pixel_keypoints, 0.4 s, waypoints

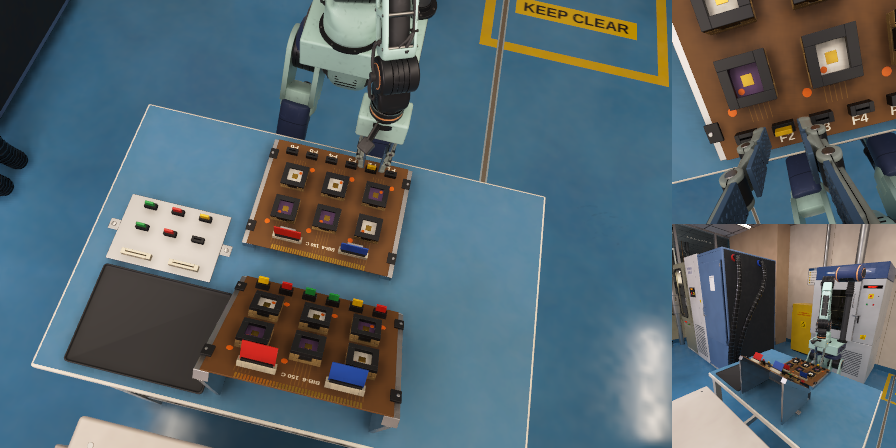R 80 -137 1156, -7 41 91, -97 -23 3, 33. Base. Camera 1918, 7 -40 -91

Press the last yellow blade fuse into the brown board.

R475375453486426457461418457 B500500500
